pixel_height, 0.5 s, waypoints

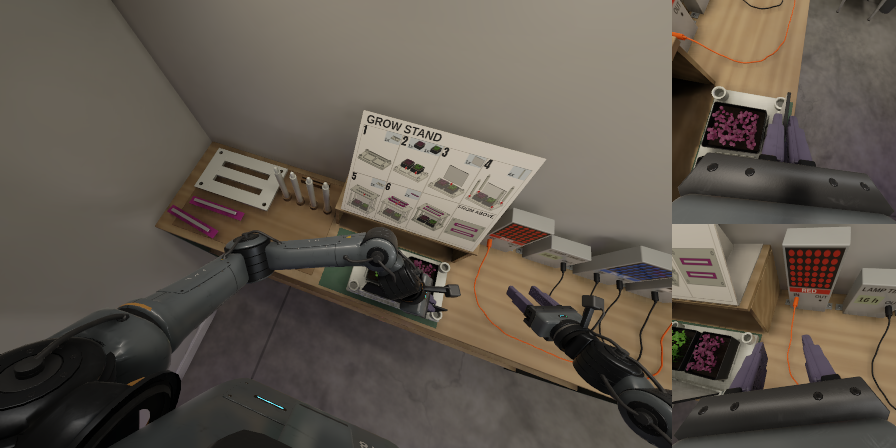R 497 649 58, 0 71 71, 100 0 0, 50. L 250 668 29, 57 79 -21, -33 -1 -94, 8. Base. Head 20 69. Camera 854, 0 93 36, 100 0 0

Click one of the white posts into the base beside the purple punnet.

R522292205 L428304183501500501515 B500500500
